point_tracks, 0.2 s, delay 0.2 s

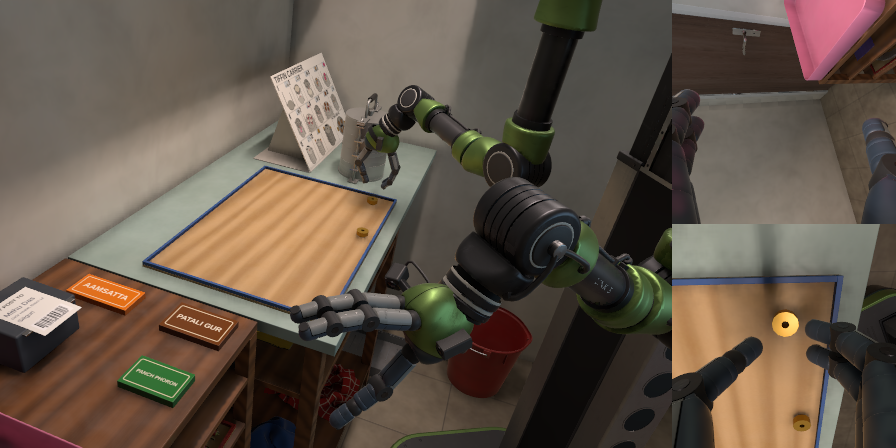R 107 -119 1428, -11 86 49, 96 22 -17, 35, tips 0 -26 146, 12 25 146, -12 26 147. L -7 141 503, -90 38 -20, 20 78 59, 126, tips 0 75 145, 12 -74 147, -12 -74 147. Base. Camera 663, 12 -86 -49
0: (381.5, 137.0, 1.369)
1: (364.8, 176.8, 1.433)
2: (384.4, 181.0, 1.423)
3: (0.000, -0.026, 0.146)
4: (0.012, 0.025, 0.146)
5: (-0.012, 0.026, 0.147)
10: (436.6, 318.9, 0.527)
11: (342.2, 414.5, 0.546)
12: (310.3, 319.4, 0.460)
13: (0.000, 0.075, 0.145)
14: (0.012, -0.074, 0.147)
15: (-0.012, -0.074, 0.147)
base: (0.000, 0.000, 0.000)

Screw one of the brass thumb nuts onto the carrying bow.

0: (381.5, 139.4, 1.369)
1: (364.7, 179.0, 1.433)
2: (384.2, 183.3, 1.424)
10: (436.6, 318.8, 0.527)
11: (342.1, 414.4, 0.546)
12: (310.3, 319.2, 0.460)
